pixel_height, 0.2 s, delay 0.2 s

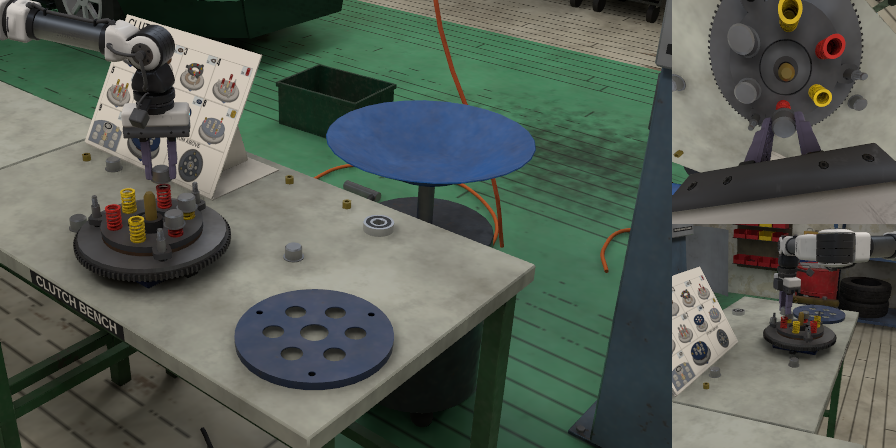R -300 683 1440, 0 100 -1, -99 0 -10, 30. Base. Camera 820, 1 48 88, 100 -1 0

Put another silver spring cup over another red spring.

R162183112500500500491 B500500500
